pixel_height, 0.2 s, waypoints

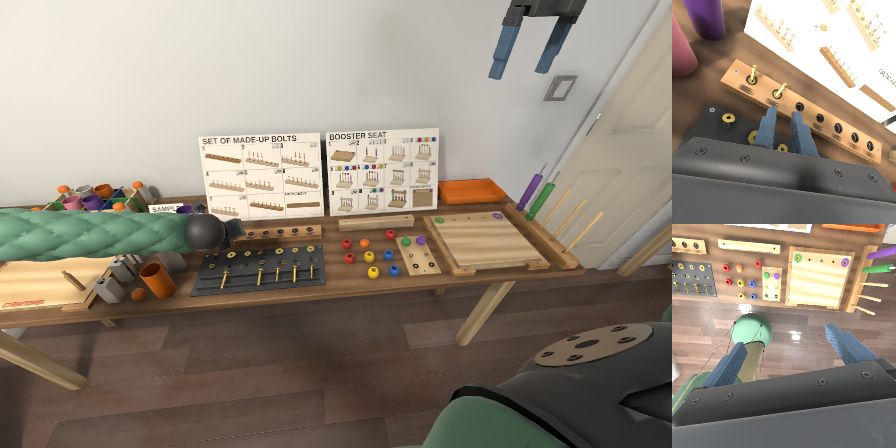R 332 94 530, 0 100 0, 92 0 40, 110. L -319 550 576, -8 71 70, 93 -21 31, 22. Base. Camera 619, 0 66 75, 100 0 0

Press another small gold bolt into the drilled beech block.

R520067524 L237236078504463463500 B500500500
